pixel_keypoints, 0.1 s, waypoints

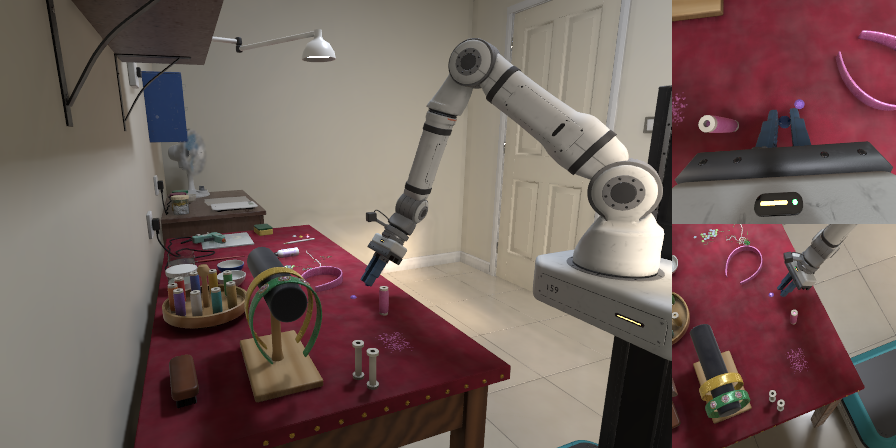R 84 146 1055, -52 85 -3, -36 -19 92, 16. Camera 434, -2 -97 -22

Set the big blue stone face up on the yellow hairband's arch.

R547502434525566438520561432
